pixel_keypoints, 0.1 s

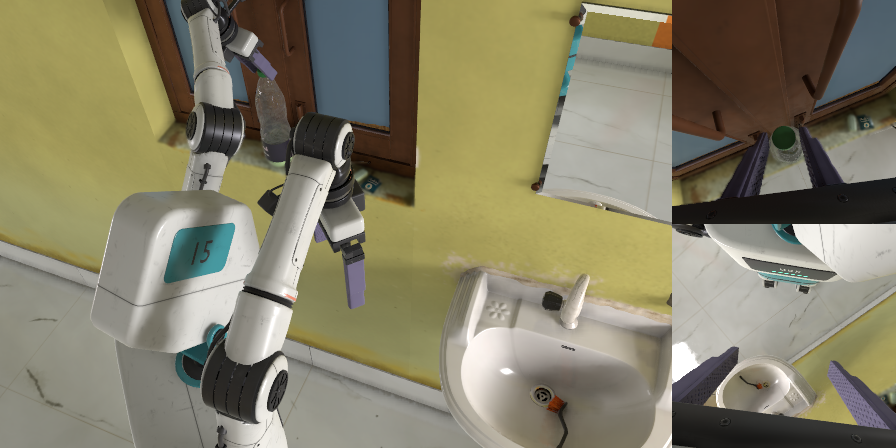R 3 64 977, 7 65 76, -38 -69 62, 128. L -171 -357 1471, 36 25 90, 79 43 -44, 43. Camera 2195, -7 -65 -76

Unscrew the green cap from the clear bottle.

R495484500 L400230500435275501417264499
